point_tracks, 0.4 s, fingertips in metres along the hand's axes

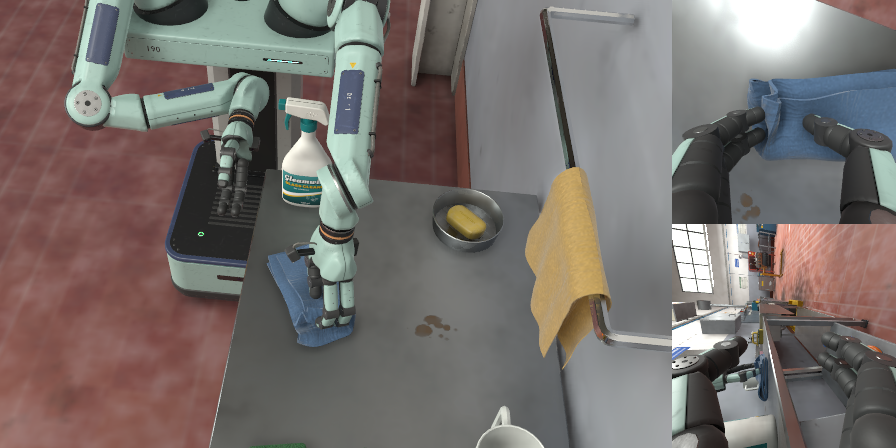R -238 -65 1550, -10 88 -47, -3 47 88, 96, tips 0 -60 177, 15 59 178, -15 59 178. L -25 150 1326, -14 75 64, -36 -64 68, 48, tips 0 36 175, 15 -33 177, -15 -37 177. Camera 2033, 5 -64 -77
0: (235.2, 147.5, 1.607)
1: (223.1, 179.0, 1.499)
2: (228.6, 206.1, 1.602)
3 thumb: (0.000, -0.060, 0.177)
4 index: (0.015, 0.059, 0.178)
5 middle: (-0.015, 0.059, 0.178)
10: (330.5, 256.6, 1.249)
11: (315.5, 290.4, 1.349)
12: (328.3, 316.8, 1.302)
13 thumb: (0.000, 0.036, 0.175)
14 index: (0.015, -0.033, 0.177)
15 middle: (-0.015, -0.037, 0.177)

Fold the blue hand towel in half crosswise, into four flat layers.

0: (235.2, 147.5, 1.607)
1: (223.1, 179.0, 1.499)
2: (228.6, 206.2, 1.602)
3 thumb: (0.000, -0.061, 0.177)
4 index: (0.015, 0.058, 0.178)
10: (334.0, 255.9, 1.252)
11: (319.5, 290.7, 1.350)
12: (331.5, 315.1, 1.307)
13 thumb: (0.000, 0.035, 0.176)
14 index: (0.015, -0.030, 0.178)
15 middle: (-0.015, -0.033, 0.178)
